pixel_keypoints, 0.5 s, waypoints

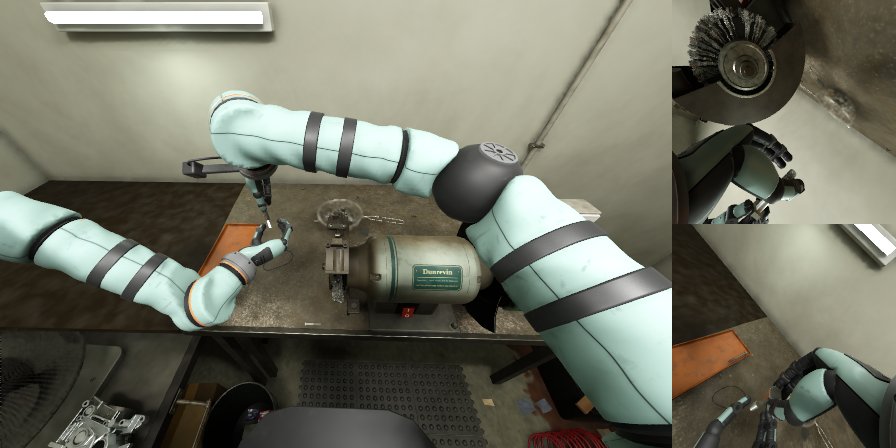R -150 -46 465, -5 76 65, -15 -65 75, 10, tips 13 25 104, 17 51 105, 4 45 105. L -145 6 507, -19 -64 74, -98 15 -12, 25, tips 13 -21 105, 17 -58 105, 4 -58 105. Base. Head 2 40. Camera 550, 0 -73 -68

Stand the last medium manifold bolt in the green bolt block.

R427305323440421367440413353t502512497i500492497m499499500 L433562518415524526432509529t500500500i500499500m500500500 B500500500
